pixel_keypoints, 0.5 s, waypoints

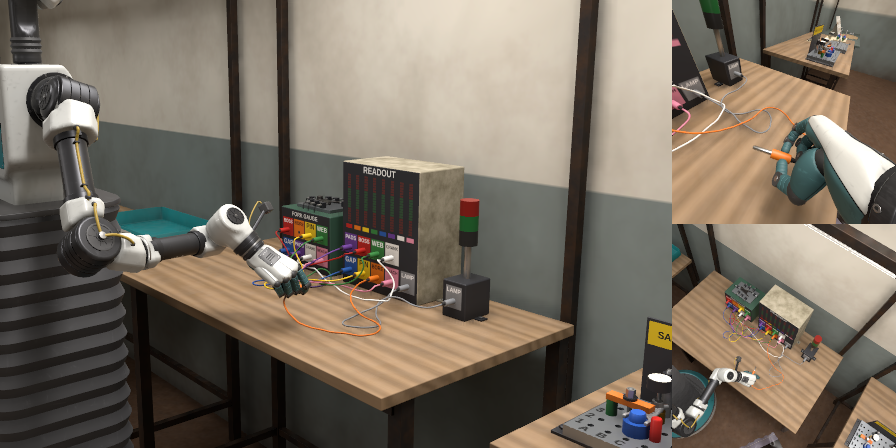R -90 159 1719, 31 78 54, 76 14 -63, 2, tips 19 34 106, 20 57 108, 6 45 62, -10 44 56, -22 42 50. Base. Camera 1435, 0 -98 -21

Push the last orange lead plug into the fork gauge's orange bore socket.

R441543499457603498462605500t501507496i501492496m500500500r500500500l500500500 B501516533
